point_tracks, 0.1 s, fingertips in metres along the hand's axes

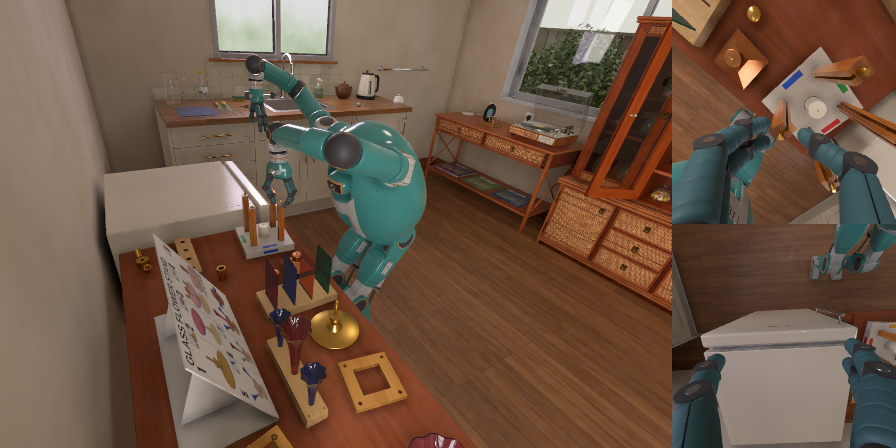R -340 -432 1482, -8 86 51, 51 47 -72, 126, tips 0 -75 146, 12 74 147, -12 74 147. L -194 -80 1182, -6 86 51, -95 -21 24, 29, tips 0 24 145, 12 -22 146, -12 -22 147. Base. Camera 737, 8 -86 -51
0: (255.0, 93.6, 1.421)
1: (250.6, 118.6, 1.534)
2: (262.1, 127.4, 1.429)
3 thumb: (0.000, -0.075, 0.146)
4 index: (0.012, 0.074, 0.147)
5 middle: (-0.012, 0.074, 0.147)
10: (277.9, 166.9, 1.121)
11: (272.3, 198.4, 1.188)
12: (285.2, 201.2, 1.176)
13 thumb: (0.000, 0.024, 0.145)
14 index: (0.012, -0.022, 0.146)
15 middle: (-0.012, -0.022, 0.147)
base: (0.000, 0.000, 0.000)

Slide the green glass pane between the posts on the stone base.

10: (279.4, 161.9, 1.104)
11: (273.4, 194.2, 1.170)
12: (286.8, 196.8, 1.160)
14 index: (0.012, -0.023, 0.146)
